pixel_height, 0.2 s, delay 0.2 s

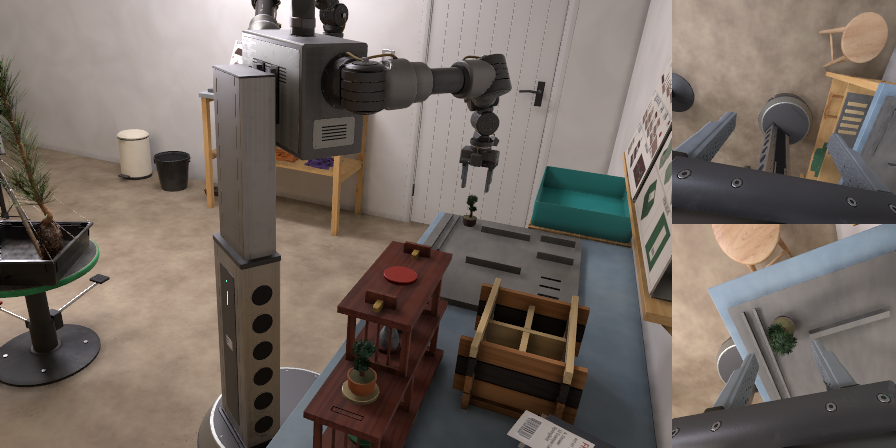R 468 579 1662, 0 100 0, 88 0 -48, 64. L -3 308 1937, 0 100 0, 88 0 -48, 110. Base. Camera 732, 2 40 92, 100 -4 0

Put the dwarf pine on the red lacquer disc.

R473192128500499500500 L331078424 B500500500
